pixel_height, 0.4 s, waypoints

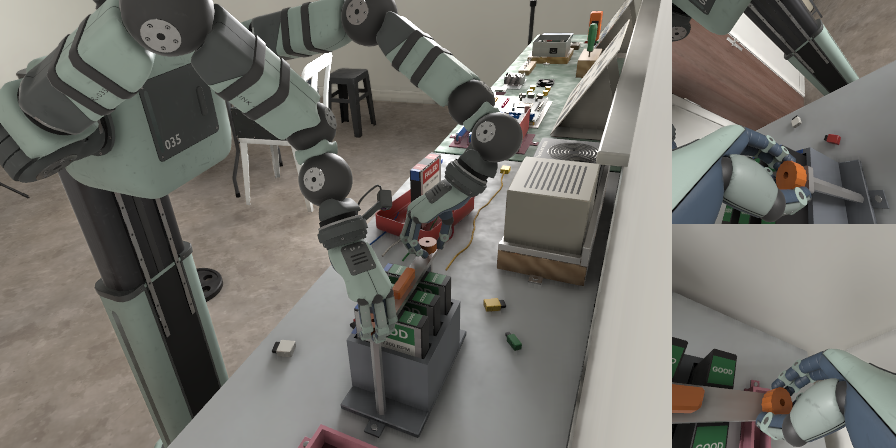R 4 465 521, -1 100 1, 39 1 -92, 25, tips 13 20 104, 18 57 106, 3 58 106, -11 50 102. L 101 466 697, -1 100 0, 99 1 11, 25, tips 13 -21 104, 18 -59 106, 4 -58 105, -10 -51 102. Base. Camera 650, -5 51 86, 99 11 0

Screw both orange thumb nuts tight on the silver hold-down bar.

R374321185501422500507t500496500i499506500m500505499r500507500 L427244185501422499507t500505500i500496500m500495500r500493500 B500500500
